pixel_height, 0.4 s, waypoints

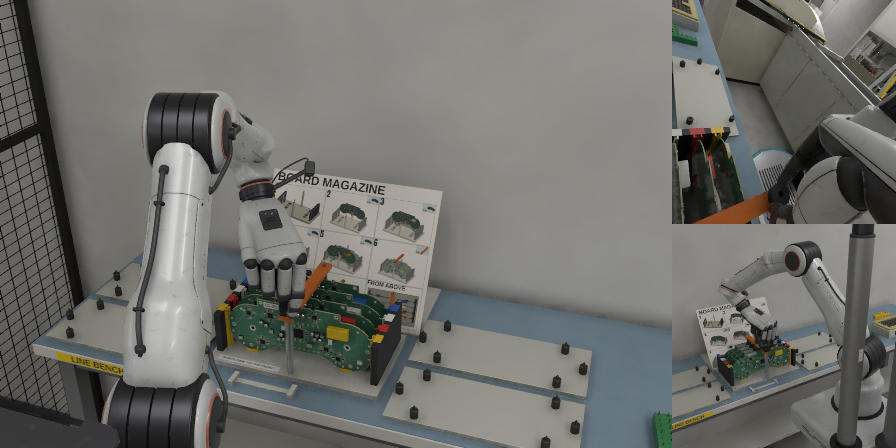R -97 758 1173, 1 100 -1, 35 -1 -94, 11, tips 20 44 176, 22 89 178, 10 64 89, -14 61 79, -31 59 72. Base. Camera 920, -1 45 89, 100 1 0

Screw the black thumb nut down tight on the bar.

R287302162500545501489t507525492i504475491m500499500r500500500l501500500 B500500500
